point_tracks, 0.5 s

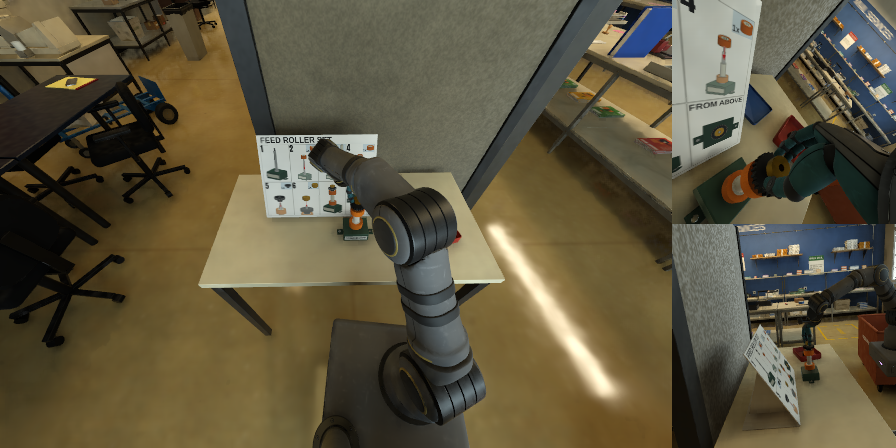R 71 -79 708, -1 61 79, 97 -20 16, 25, tips 13 20 104, 20 57 105, 6 58 105. Base. Camera 1510, 0 -61 -79
0: (361.1, 167.4, 0.613)
1: (350.5, 199.3, 0.705)
2: (364.1, 196.6, 0.712)
3: (0.013, 0.020, 0.104)
4: (0.020, 0.057, 0.105)
5: (0.006, 0.058, 0.105)
base: (0.000, 0.000, 0.000)

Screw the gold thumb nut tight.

0: (360.7, 167.6, 0.613)
1: (356.6, 204.6, 0.691)
2: (357.7, 192.4, 0.724)
3: (0.013, 0.016, 0.104)
4: (0.020, 0.062, 0.105)
5: (0.006, 0.062, 0.105)
